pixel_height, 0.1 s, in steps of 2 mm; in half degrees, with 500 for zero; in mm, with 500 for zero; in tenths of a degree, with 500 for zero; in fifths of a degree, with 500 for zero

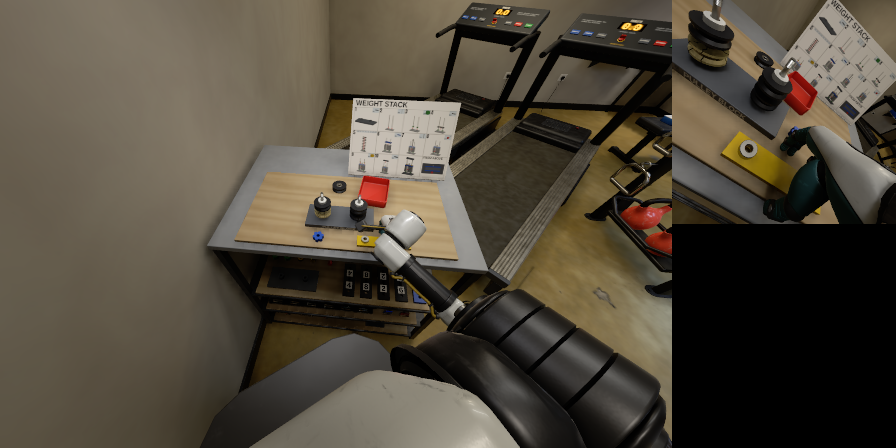R 159 598 433, 0 100 0, 10 0 99, 71, tips 14 4 124, 24 89 126, 7 90 126, -10 40 62, -21 39 58. Base. Head -28 49. Camera 1506, 0 76 64, 100 0 0

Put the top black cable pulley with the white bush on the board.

R383239456500500500501t500499500i500500500m500500500r500500502l500500500 B500500500
